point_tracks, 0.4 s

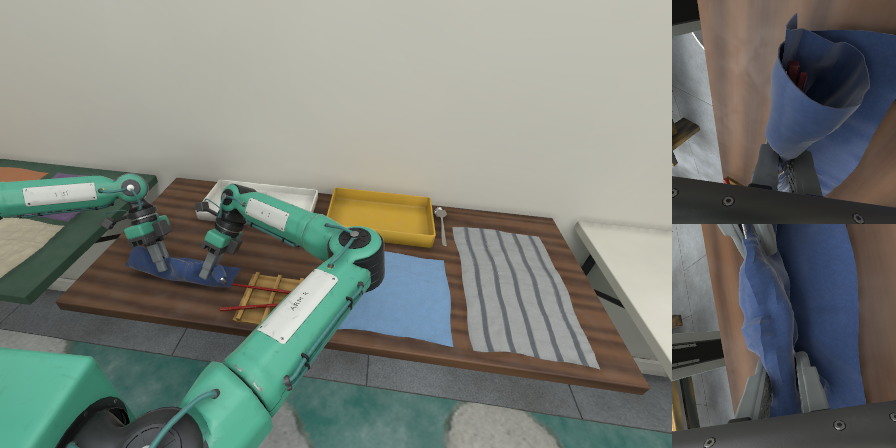R -329 123 895, -45 87 18, 12 -14 98, 23. L -445 107 902, 27 94 22, 12 -26 96, 9. Base. Camera 698, 4 -78 -62
0: (225.3, 230.2, 0.874)
1: (202.8, 273.3, 0.874)
2: (210.7, 268.7, 0.916)
10: (145.0, 220.8, 0.876)
11: (166.3, 262.4, 0.916)
12: (159.5, 266.6, 0.888)
base: (0.000, 0.000, 0.000)

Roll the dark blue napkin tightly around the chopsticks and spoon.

0: (229.7, 229.7, 0.903)
1: (202.9, 270.9, 0.874)
2: (209.3, 271.0, 0.910)
10: (152.8, 219.1, 0.906)
11: (165.7, 263.7, 0.914)
12: (159.5, 264.7, 0.887)
